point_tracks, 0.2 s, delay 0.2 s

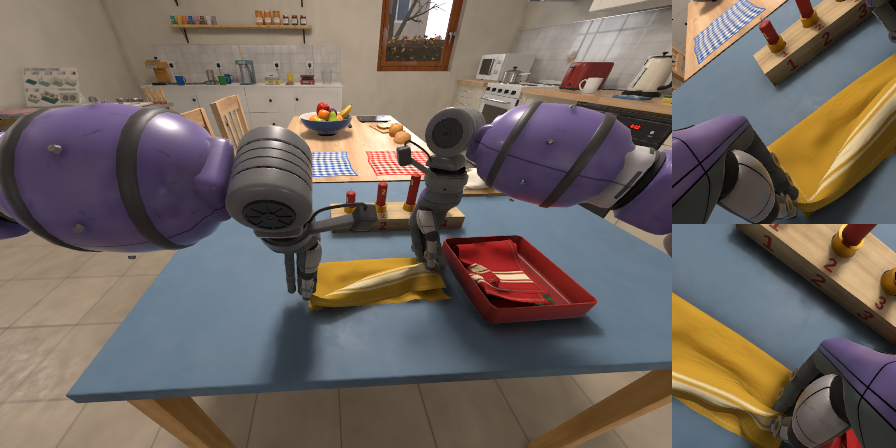R 167 71 416, 3 98 -17, -4 17 98, 0, tips 16 42 123, 21 56 125, 4 55 125, -13 51 122. L -44 101 373, 1 92 39, 6 39 -92, 0, tips 12 -37 125, 20 -49 125, 4 -46 124, -13 -47 122. Base. Camera 337, 0 -82 -57
0: (421.1, 198.3, 0.437)
1: (430.1, 262.7, 0.406)
2: (425.3, 262.8, 0.426)
3: (0.016, 0.042, 0.123)
4: (0.021, 0.056, 0.125)
5: (0.004, 0.055, 0.125)
6: (-0.013, 0.051, 0.122)
10: (303.5, 216.5, 0.326)
11: (307.6, 289.9, 0.364)
12: (308.3, 282.0, 0.382)
13: (0.012, -0.037, 0.125)
14: (0.020, -0.049, 0.125)
15: (0.004, -0.046, 0.124)
16: (-0.013, -0.047, 0.122)
base: (0.000, 0.000, 0.000)

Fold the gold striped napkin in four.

0: (422.0, 201.7, 0.433)
1: (431.0, 267.1, 0.403)
2: (426.2, 266.9, 0.422)
3: (0.017, 0.051, 0.120)
4: (0.020, 0.048, 0.122)
5: (0.005, 0.052, 0.124)
10: (303.4, 221.7, 0.325)
11: (307.7, 293.9, 0.365)
12: (308.4, 285.6, 0.383)
13: (0.016, -0.056, 0.119)
14: (0.019, -0.039, 0.121)
15: (0.004, -0.045, 0.124)
